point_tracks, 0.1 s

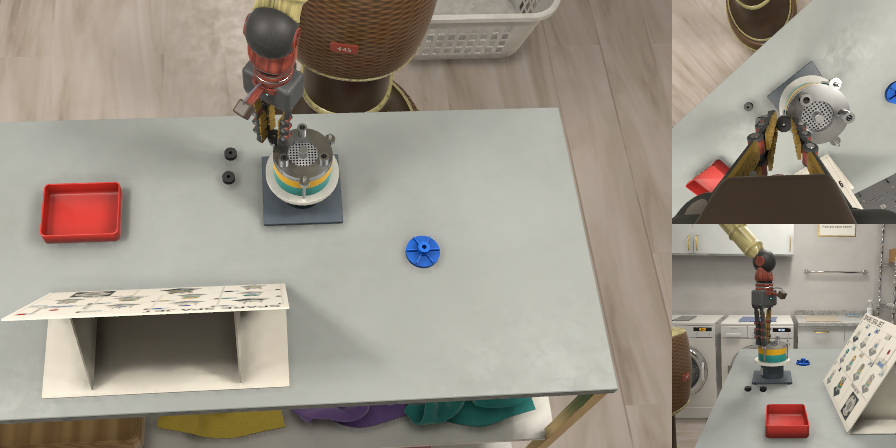R -109 -163 1600, -5 45 89, 85 48 -20, 22. Base. Camera 1522, 5 -45 -89
0: (272.6, 91.5, 1.493)
1: (263.6, 125.4, 1.604)
2: (283.4, 136.4, 1.596)
base: (0.000, 0.000, 0.000)

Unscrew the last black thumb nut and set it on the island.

0: (272.1, 91.4, 1.493)
1: (261.1, 123.5, 1.605)
2: (285.0, 138.0, 1.594)
